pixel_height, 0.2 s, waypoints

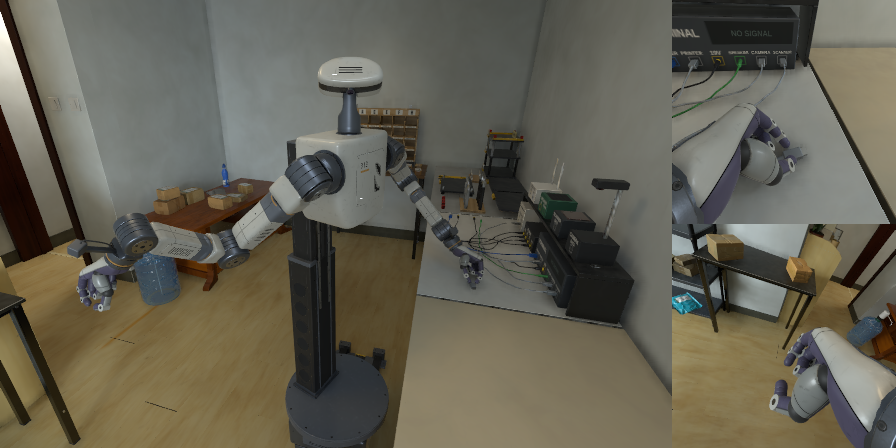R -560 477 637, -16 94 -29, -88 0 47, 11, tips 17 28 106, 17 66 108, 7 43 74, -10 40 66, -21 39 59. L 517 696 1098, -7 79 -61, -99 0 11, 4, tips 16 -33 123, 16 -61 124, 7 -43 73, -10 -40 65, -21 -39 59. Base. Camera 719, 0 39 92, 100 1 0

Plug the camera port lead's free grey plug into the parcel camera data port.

R092308243500500500501t500500500i500500500m500500499r500500500l500500500 L472281016500500500509t500506501i499494501m500499501r500500500l500499500 B500501500
